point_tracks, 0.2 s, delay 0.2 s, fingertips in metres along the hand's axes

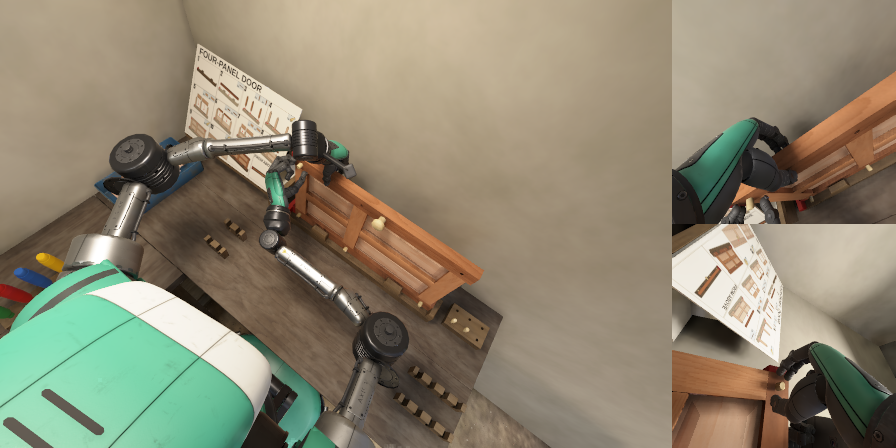R -105 -151 813, 63 -63 45, -68 -73 -8, 29, tips 15 25 124, 24 69 126, 6 69 126, -10 40 66, -21 39 59. L -10 -126 796, -12 49 86, -60 66 -46, 26, tips 14 -26 127, 23 -67 125, 6 -67 124, -10 -40 59, -21 -40 53. Base. Camera 964, 12 -49 -87
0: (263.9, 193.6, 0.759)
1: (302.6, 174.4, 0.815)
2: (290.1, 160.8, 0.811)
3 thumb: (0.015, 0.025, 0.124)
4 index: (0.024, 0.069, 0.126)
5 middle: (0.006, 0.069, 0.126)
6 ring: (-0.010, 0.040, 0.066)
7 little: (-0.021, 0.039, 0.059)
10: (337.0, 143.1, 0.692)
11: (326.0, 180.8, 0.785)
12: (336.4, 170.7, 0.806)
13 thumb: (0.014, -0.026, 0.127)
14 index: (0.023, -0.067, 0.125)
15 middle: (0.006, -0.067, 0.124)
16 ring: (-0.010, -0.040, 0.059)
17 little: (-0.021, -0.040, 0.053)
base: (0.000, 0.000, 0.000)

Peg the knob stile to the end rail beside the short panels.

0: (257.7, 198.7, 0.750)
1: (297.3, 179.0, 0.806)
2: (284.7, 165.3, 0.802)
3 thumb: (0.015, 0.024, 0.124)
5 middle: (0.006, 0.070, 0.125)
6 ring: (-0.010, 0.040, 0.065)
10: (336.9, 143.2, 0.693)
11: (327.7, 179.2, 0.789)
12: (334.7, 172.5, 0.803)
13 thumb: (0.015, -0.035, 0.125)
14 index: (0.023, -0.062, 0.124)
15 middle: (0.006, -0.063, 0.123)
